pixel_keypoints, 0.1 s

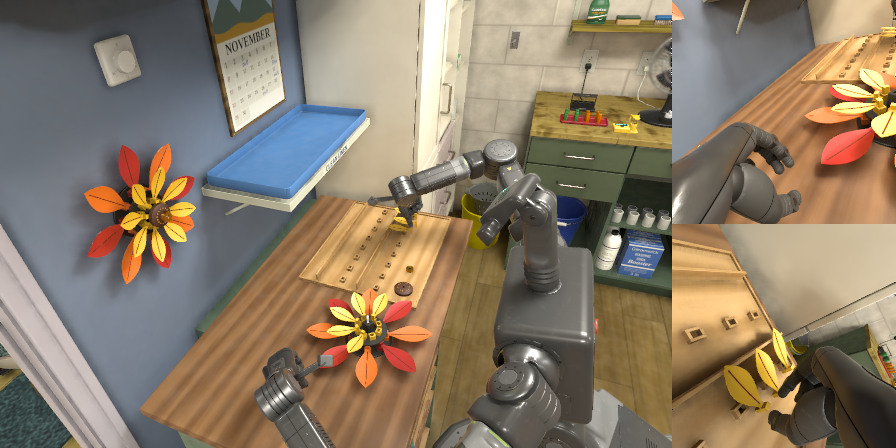R 258 -11 1489, 32 77 55, 8 -60 79, 7, tips 15 31 125, 15 63 125, 7 43 74, -10 40 66, -22 39 59. L -83 353 1003, 29 57 77, 46 62 -64, 26, tips 15 -26 124, 24 -68 126, 6 -67 125, -10 -40 66, -21 -39 60. Base. Camera 920, -6 -82 -57

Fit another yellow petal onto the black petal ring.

R565455502573498505572494500t500500500i500500500m500500500r500500499l501500500 L444698500469738498459709502t500500500i500500500m500500500r500500500l500500500 B500500500
